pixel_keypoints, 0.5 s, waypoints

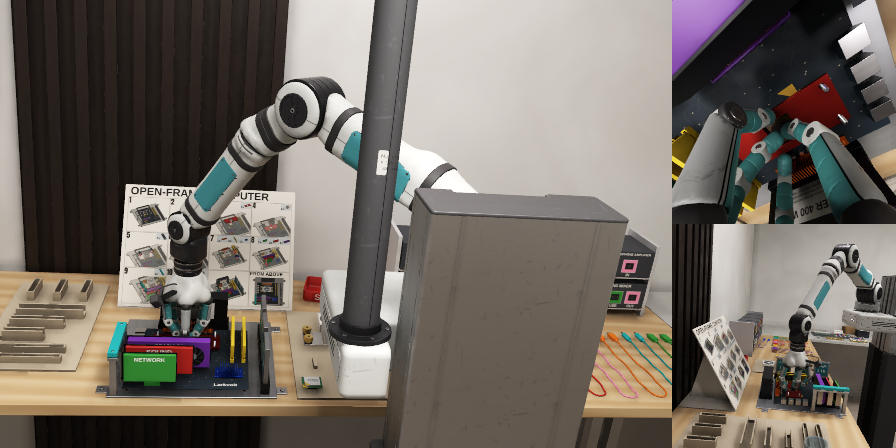R -324 239 1560, -9 94 34, -13 -35 93, 52, tips 0 -29 147, 8 -3 147, 21 30 148, -20 30 148, -8 -2 147. Base. Camera 805, 9 -94 -33

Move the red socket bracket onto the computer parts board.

R352580498350664502352646493t500515493i500500500m496488496r502487496l500500500 B500500500
